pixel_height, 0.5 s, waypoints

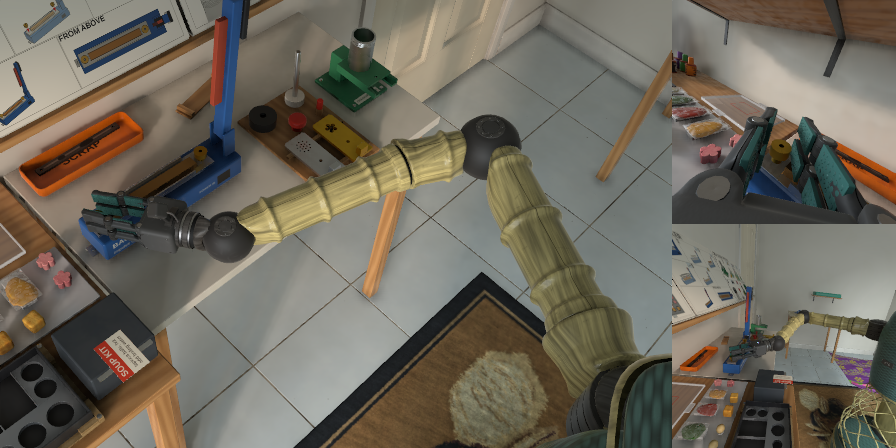R -298 1069 772, -97 9 22, 22 0 98, 29. Base. Camera 1172, 8 81 59, 99 -10 0

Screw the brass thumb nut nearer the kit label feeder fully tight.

R098209103499485500499 B500500500
